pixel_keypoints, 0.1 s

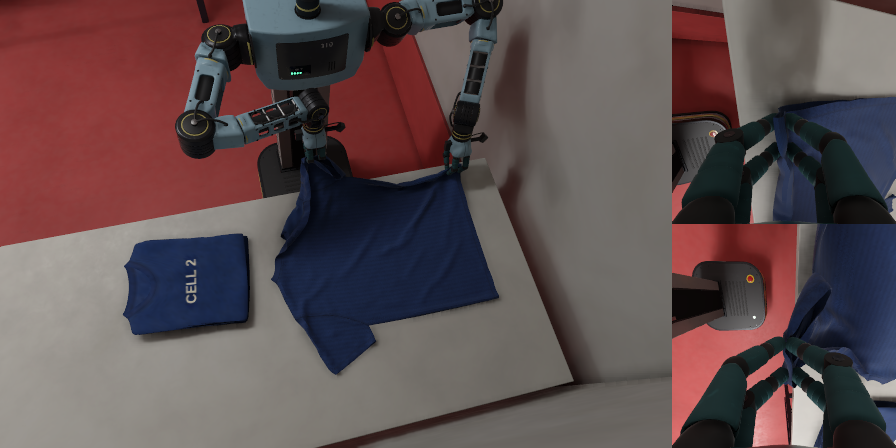R -67 -212 1389, -4 44 89, 23 87 -43, 0, tips 20 -6 132, 19 9 132, -19 14 130, -19 -2 130. L 391 -183 1512, 3 65 76, 23 74 -64, 0, tips 19 6 132, 19 -10 132, -19 -8 133, -19 7 132. Base. Camera 1362, 5 -37 -93

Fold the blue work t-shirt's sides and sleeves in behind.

R478366494477399495479407495t499527482i500461472m500466479r500533474 L624382495619428493616419498t499473482i500540471m500539470r500462471 B487500500
